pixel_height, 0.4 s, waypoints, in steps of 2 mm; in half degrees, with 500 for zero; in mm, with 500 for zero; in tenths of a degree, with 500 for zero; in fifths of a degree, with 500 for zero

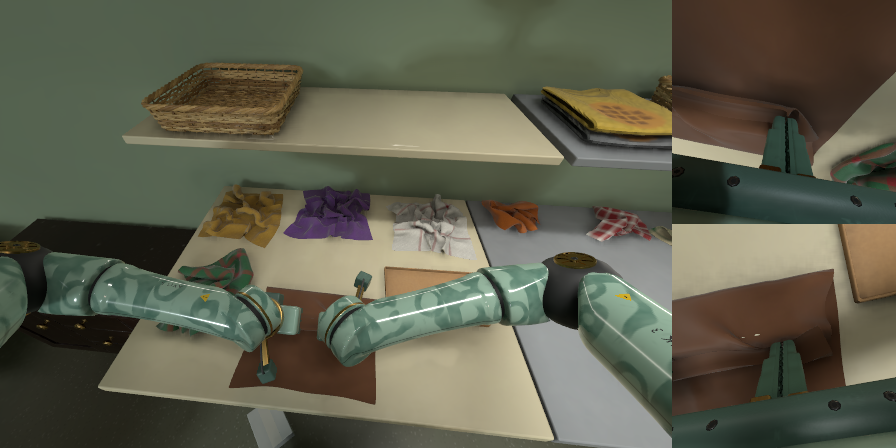R 27 560 234, 3 92 40, 100 0 -8, 2. L -118 561 254, 4 91 40, -100 1 9, 1. Base. Head 6 46. Camera 1407, 0 72 70, 100 0 0

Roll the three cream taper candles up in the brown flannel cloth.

R349321422494500500499 L282313422494500501499 B500500500
